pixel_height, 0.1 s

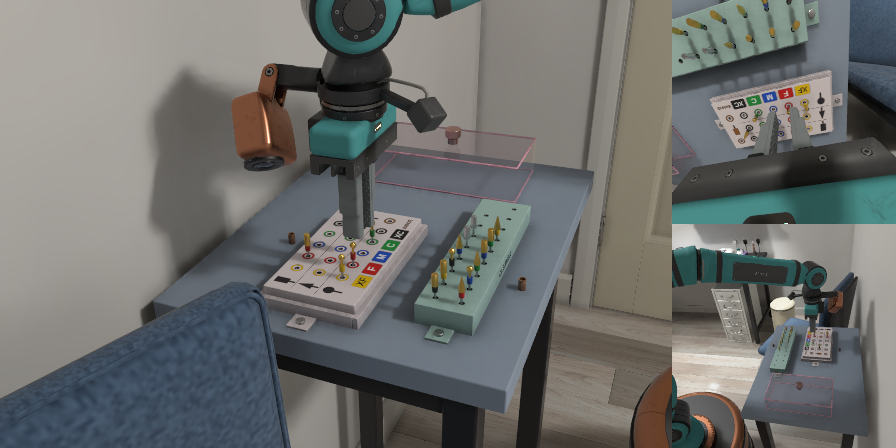R 7 366 696, 0 100 0, -43 0 -91, 18. Camera 442, -2 47 88, 100 5 0

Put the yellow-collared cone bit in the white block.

R406203087
